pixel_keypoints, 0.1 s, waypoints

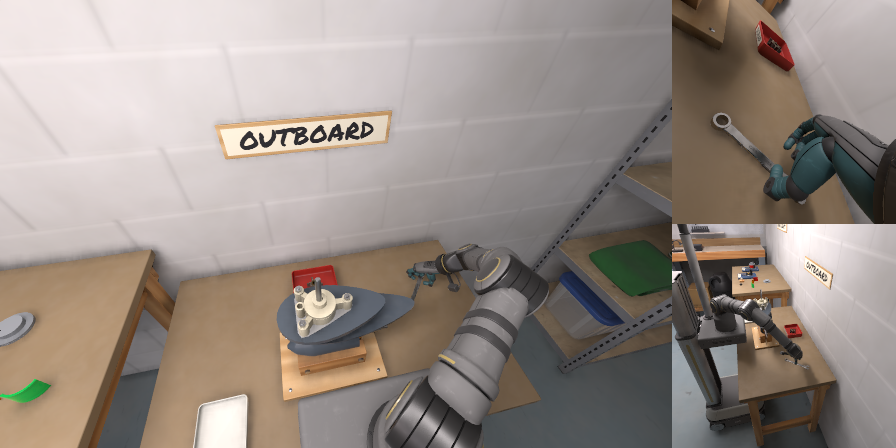R 286 199 929, 0 72 70, -86 -36 37, 15, tips 14 20 91, 14 59 92, 5 36 62. Base. Head -12 44. Camera 817, 0 -72 -69

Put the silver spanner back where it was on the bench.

R587560522586595519573587522t499499500i500500500m500500500 B500500500 E504498
